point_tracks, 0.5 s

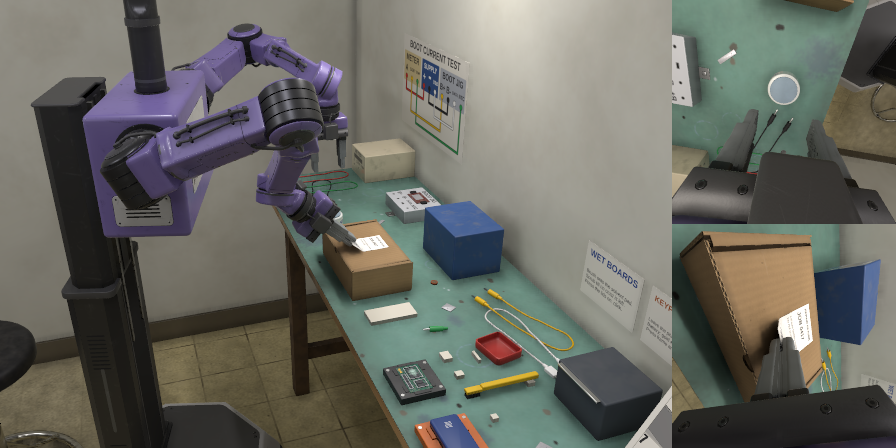R 27 31 1473, 72 49 49, 63 -76 -16, 1. L -19 -149 1660, 4 89 45, -95 17 -25, 58. Base. Camera 779, -1 -89 -45
0: (306.7, 209.9, 1.414)
1: (344.1, 240.8, 1.475)
2: (350.2, 233.5, 1.471)
10: (325.0, 116.4, 1.605)
11: (312.1, 165.3, 1.650)
12: (342.1, 160.7, 1.669)
base: (0.000, 0.000, 0.000)

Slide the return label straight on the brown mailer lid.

0: (308.8, 208.3, 1.415)
1: (342.1, 243.2, 1.477)
2: (352.2, 232.2, 1.472)
10: (325.0, 116.4, 1.605)
11: (312.1, 165.3, 1.650)
12: (342.0, 160.7, 1.669)
